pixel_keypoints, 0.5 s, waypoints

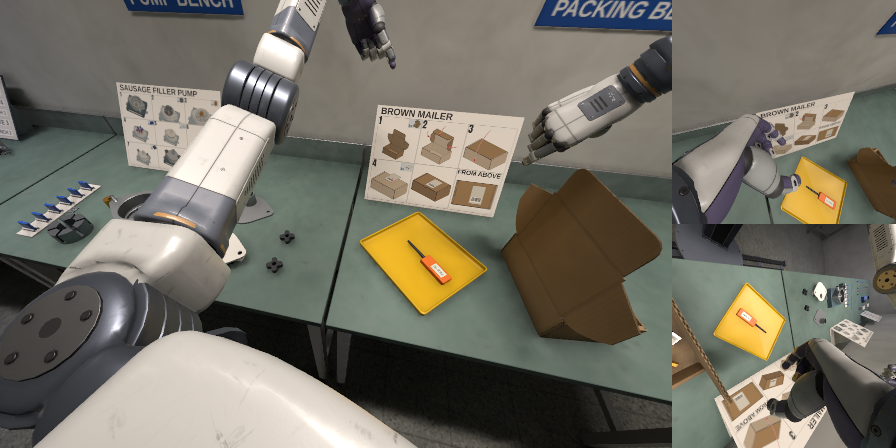R 406 -136 476, 20 20 96, -92 37 11, 33, tips 15 14 125, 15 80 126, 7 43 74, -10 40 66, -22 39 60. L 122 -365 545, 50 84 20, -24 36 -90, 32, tips 15 -14 125, 15 -80 125, 6 -43 74, -10 -40 66, -21 -39 60. Base. Head 34 47. Camera 579, 0 -68 -74

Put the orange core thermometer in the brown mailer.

R669437666648468636626485614t500499500i500501500m500500501r500500500l501500500 L528170498553249504554256493t500500500i500500500m501500500r500500500l500500500 B500500500
